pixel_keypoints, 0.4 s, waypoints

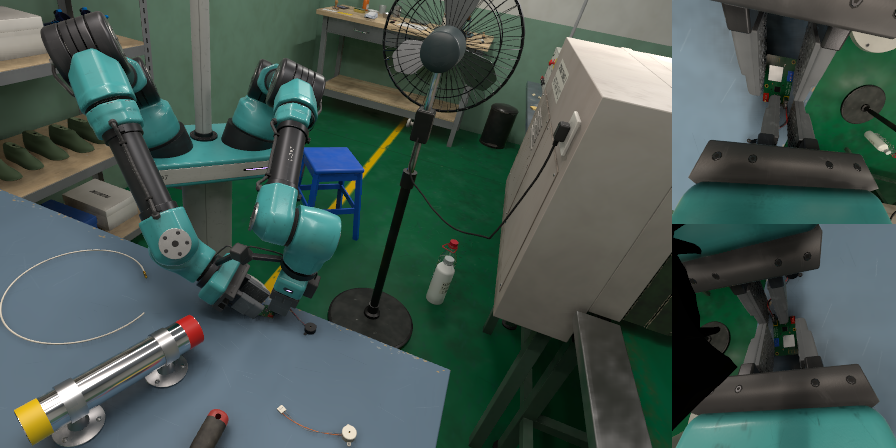R -154 154 827, 78 58 24, -15 54 -83, 29. L -109 157 833, -38 74 55, 17 -52 83, 14. Camera 630, 14 -82 -55

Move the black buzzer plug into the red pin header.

R369564500423610486419621515 L465556502445613495443623509
